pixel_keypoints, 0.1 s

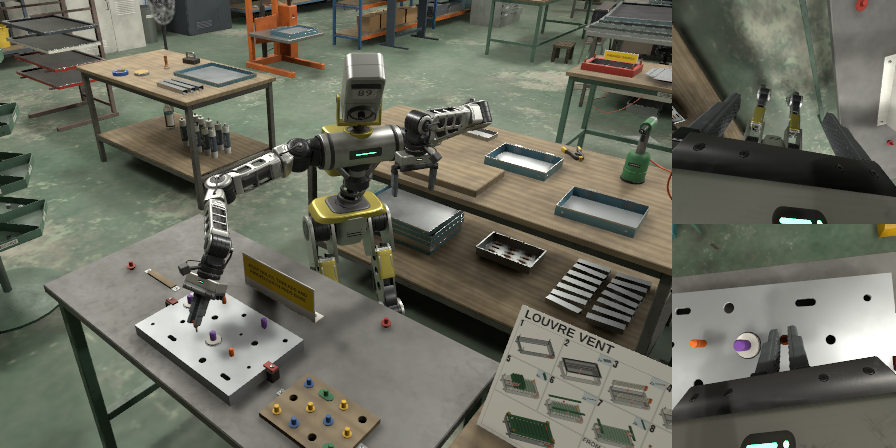R -382 259 1502, -29 96 -2, -86 -25 45, 12. L 231 -104 1665, 0 87 50, -94 17 -29, 110. Base. Camera 1051, 0 -87 -50

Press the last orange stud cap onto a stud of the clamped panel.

R372581502362646504357642501 L578391500 B500500500
